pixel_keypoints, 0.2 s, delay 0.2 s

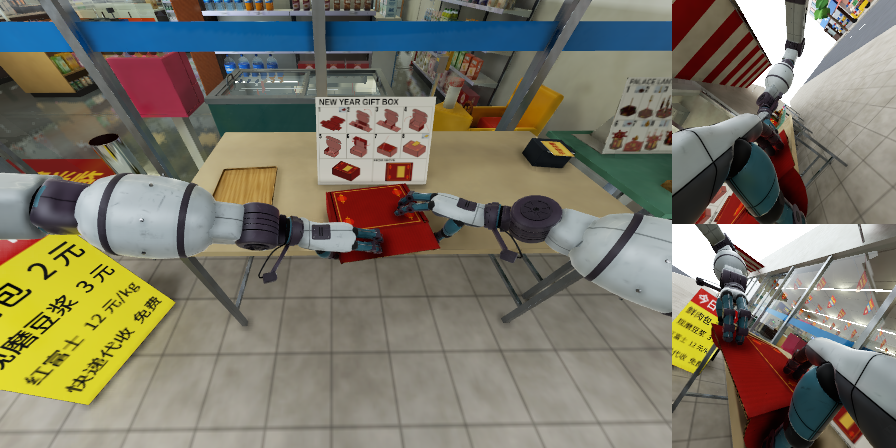R 229 2 642, -45 35 82, -72 -69 -11, 104, tips 21 -4 153, 30 120 155, 6 120 154. L 48 71 586, 47 33 82, -88 24 41, 101, tips 21 1 153, 29 -121 153, 5 -119 154. Base. Head 0 48. Camera 1345, 0 -67 -74

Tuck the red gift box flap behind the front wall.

R613476511591521506565484512t500501500i500499500m502489501 L496519499498544496538532505t500500500i501504501m501501500 B500500500
